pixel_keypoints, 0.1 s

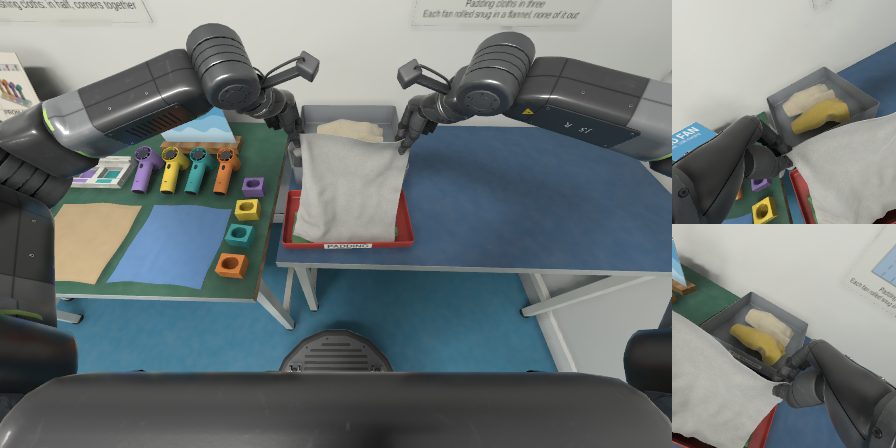R 146 -173 518, -21 53 82, 0 -84 54, 0, tips 16 36 126, 24 48 125, 7 49 127, -10 43 56, -22 42 51. L -85 -182 515, 21 53 82, 0 84 -54, 0, tips 15 -44 125, 25 -48 125, 6 -49 125, -10 -43 56, -22 -42 51. Base. Head 0 55. Camera 1377, 0 -54 -84

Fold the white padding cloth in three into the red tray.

R594295511t504543477i494483491m496480486r500500500l500500500 L438289512460377510461368509t506461477i492518491m498517489r500500500l500500500 B500500500 E500499
